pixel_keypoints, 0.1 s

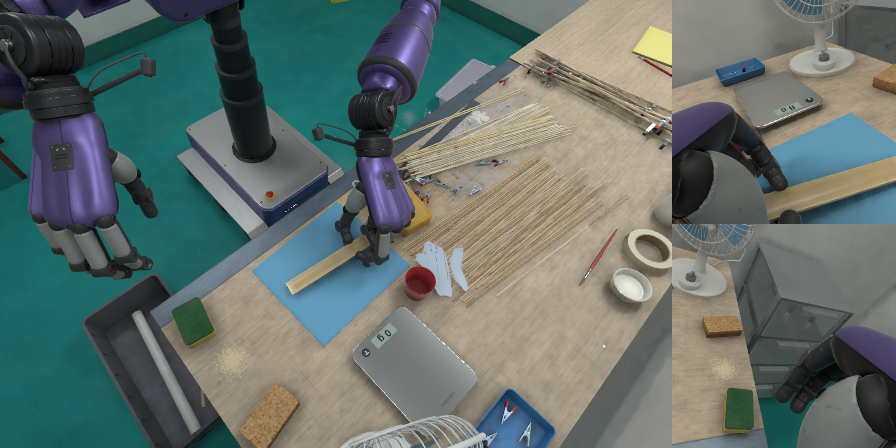R -366 20 745, 8 51 86, 7 85 -51, 88, tips 26 25 218, 37 139 219, 7 139 219, -22 140 212, -48 143 191. L 43 66 971, -35 71 62, -56 -68 47, 13, tips 29 -54 195, 30 -109 197, 11 -79 109, -17 -75 98, -39 -74 89. Camera 866, 0 -54 -84

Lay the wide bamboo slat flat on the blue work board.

R271461500313481498302550501t500500500m500500500r500500500l500500500 L536490510514537506519546513t502484495i503516493m500500500r500500500l501500500
